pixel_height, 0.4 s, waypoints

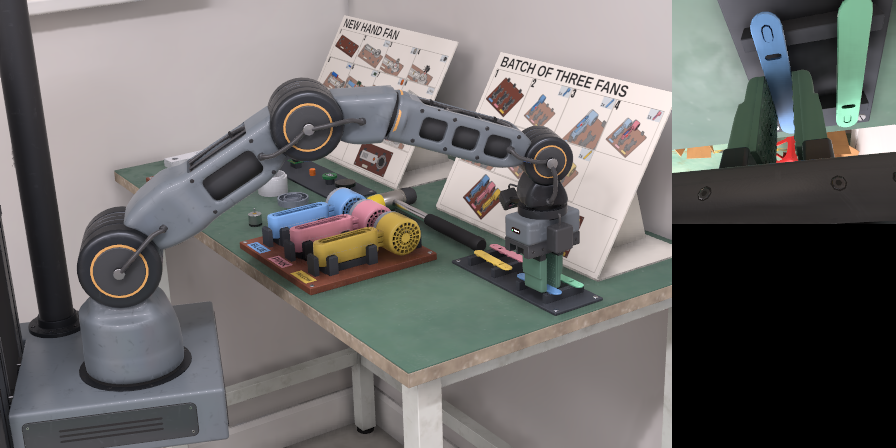R 264 655 1500, 1 100 0, 86 -1 51, 15. Base. Camera 688, -2 35 94, 100 6 0

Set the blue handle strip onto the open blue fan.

R523245077500513500497 B500500500
